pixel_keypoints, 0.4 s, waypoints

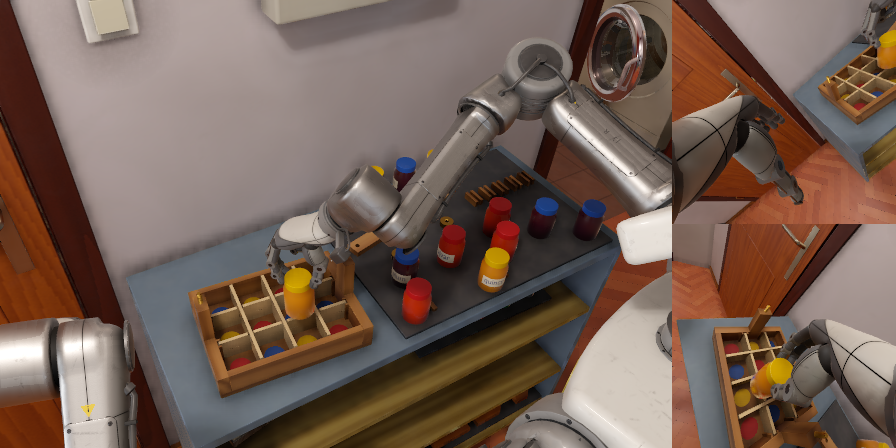R -64 93 1022, -1 74 67, -93 -26 28, 39, tips 14 24 134, 26 79 135, 6 80 135, -11 47 60. L -326 209 770, -2 74 67, 35 64 -69, 104, tips 9 10 133, 25 -112 135, 7 -113 135, -11 -113 131. Base. Camera 944, 2 -74 -68

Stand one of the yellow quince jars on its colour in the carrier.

R380525514397608511381588516t502535488i498483496m500482494r500500500 L222652500 B500500500
